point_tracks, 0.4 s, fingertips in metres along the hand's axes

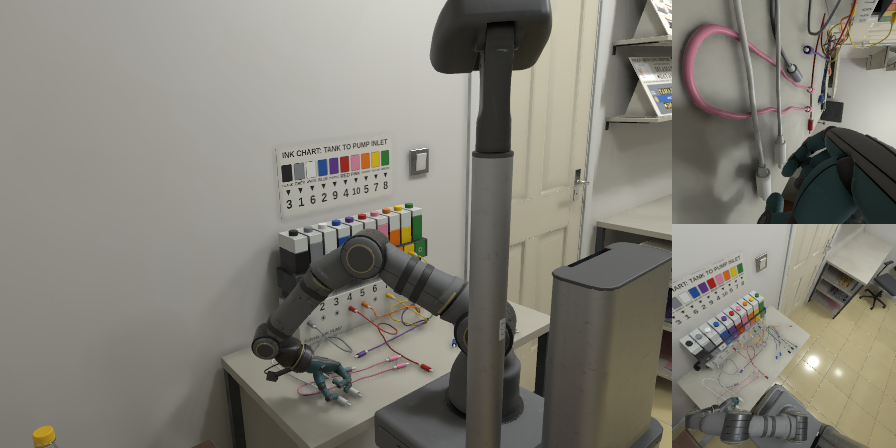R 17 392 1123, 54 80 -27, 69 -23 69, 11, tips 15 23 90, 15 56 92, 5 37 62. Base. Camera 696, -5 -96 -26
0: (314.6, 349.4, 1.156)
1: (337.6, 398.5, 1.112)
2: (346.9, 392.1, 1.134)
3 thumb: (0.015, 0.023, 0.090)
4 index: (0.015, 0.056, 0.092)
5 middle: (0.005, 0.037, 0.062)
base: (0.000, 0.000, 0.000)

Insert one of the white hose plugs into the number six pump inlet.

0: (315.4, 355.6, 1.160)
1: (338.0, 404.8, 1.116)
2: (347.4, 398.4, 1.138)
3 thumb: (0.015, 0.022, 0.091)
4 index: (0.014, 0.057, 0.092)
5 middle: (0.005, 0.037, 0.061)
